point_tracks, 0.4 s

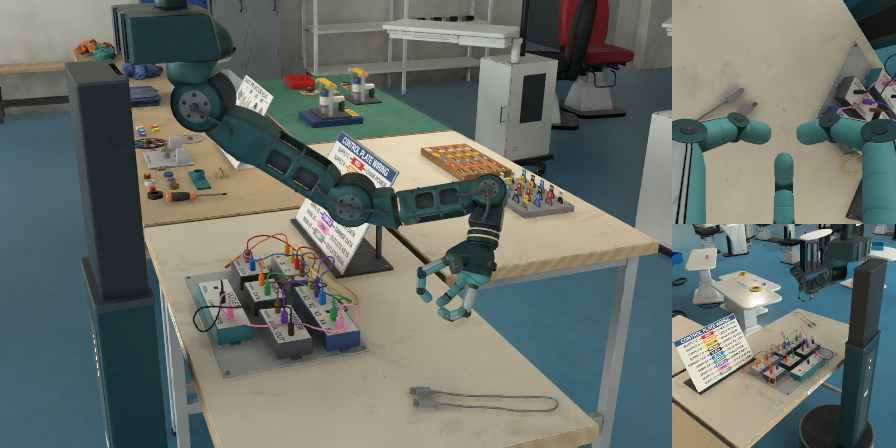R 189 161 1538, -55 76 34, -37 -59 72, 27, tips 0 -22 137, 19 11 136, -19 11 136. Base. Camera 1744, 0 -93 -37
0: (471.2, 260.2, 1.497)
1: (438.7, 314.7, 1.521)
2: (427.6, 298.4, 1.555)
3: (0.000, -0.022, 0.137)
4: (0.019, 0.011, 0.136)
5: (-0.019, 0.011, 0.136)
base: (0.000, 0.000, 0.000)

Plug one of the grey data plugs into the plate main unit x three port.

0: (470.8, 271.2, 1.506)
1: (438.4, 325.2, 1.530)
2: (427.4, 308.8, 1.564)
3: (0.000, -0.022, 0.136)
4: (0.018, 0.011, 0.136)
base: (0.000, 0.000, -0.001)
